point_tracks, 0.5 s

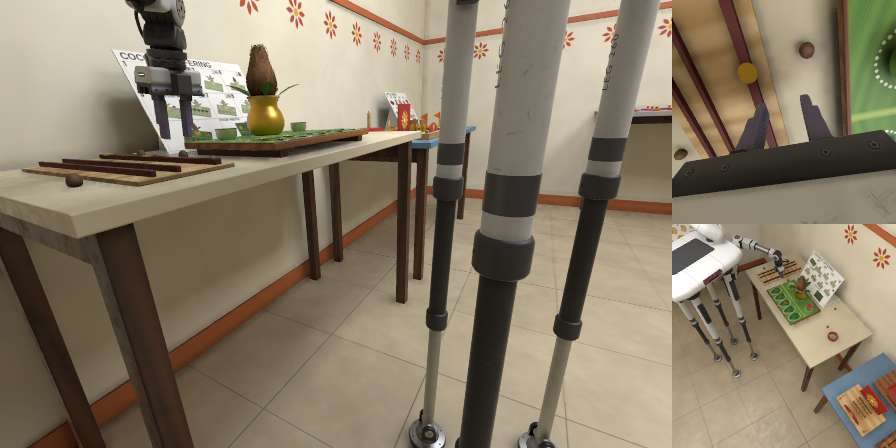R -336 -194 672, -8 91 40, 51 -31 80, 40. Base. Camera 866, -5 -94 -33
0: (168.0, 67.8, 0.624)
1: (162.0, 132.2, 0.648)
2: (188.1, 129.9, 0.697)
base: (0.000, 0.000, 0.000)

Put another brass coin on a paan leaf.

0: (138.9, 80.3, 0.619)
1: (134.4, 144.8, 0.642)
2: (162.7, 141.7, 0.690)
